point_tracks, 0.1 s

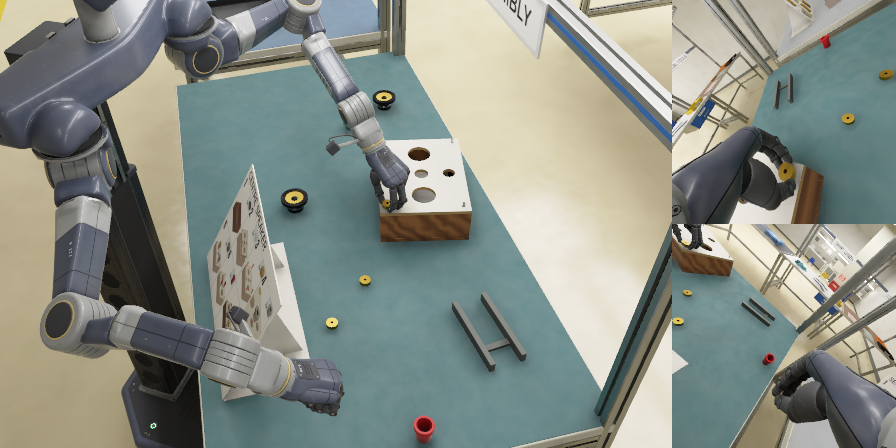R -30 290 1074, 5 72 69, 94 -27 21, 0, tips 15 43 124, 24 50 125, 6 51 125, -10 41 60, -21 41 55. L 123 -51 1601, 5 71 70, -67 -49 55, 18, tips 14 -31 124, 24 -65 125, 6 -63 125, -10 -43 55, -22 -42 51. Base. Camera 2012, -5 -72 -69
0: (310.9, 359.4, 0.991)
1: (310.6, 404.6, 1.072)
2: (322.3, 400.5, 1.076)
3: (0.015, 0.043, 0.124)
4: (0.024, 0.050, 0.125)
5: (0.006, 0.051, 0.125)
6: (-0.010, 0.041, 0.060)
7: (-0.021, 0.041, 0.055)
10: (385.8, 163.1, 1.517)
11: (380.3, 198.1, 1.612)
12: (391.6, 205.5, 1.591)
13: (0.014, -0.031, 0.124)
14: (0.024, -0.065, 0.125)
15: (0.006, -0.063, 0.125)
16: (-0.010, -0.043, 0.055)
17: (-0.022, -0.042, 0.051)
base: (0.000, 0.000, 0.000)

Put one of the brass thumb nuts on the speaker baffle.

0: (310.3, 359.6, 0.991)
1: (310.2, 404.7, 1.072)
2: (321.9, 400.7, 1.076)
3: (0.015, 0.046, 0.123)
4: (0.023, 0.048, 0.124)
5: (0.006, 0.050, 0.124)
10: (385.8, 163.1, 1.517)
11: (382.8, 199.4, 1.607)
12: (388.4, 204.7, 1.593)
13: (0.016, -0.046, 0.119)
14: (0.023, -0.056, 0.122)
15: (0.006, -0.054, 0.122)
